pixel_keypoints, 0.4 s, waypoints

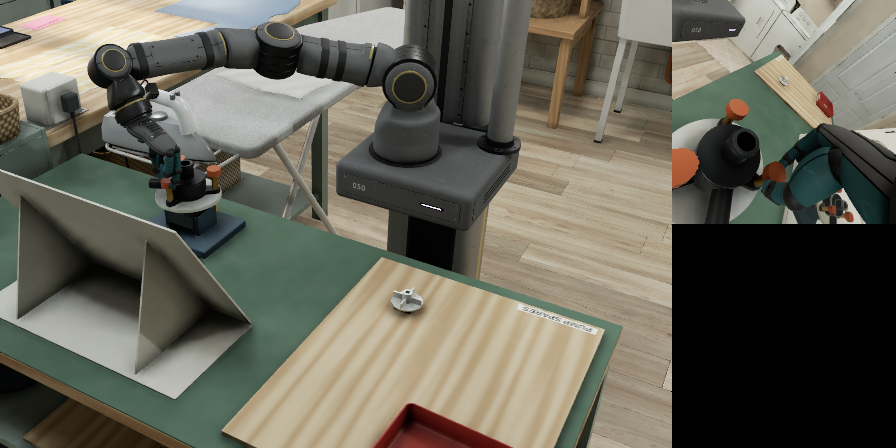R -300 -78 1383, -2 85 53, 77 35 -53, 10, tips 15 24 104, 12 56 106, 6 37 52. Base. Camera 811, 1 -85 -53

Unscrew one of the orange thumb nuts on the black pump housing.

R324341500328430498336435502t497511497i502485496m500500500 B500500501
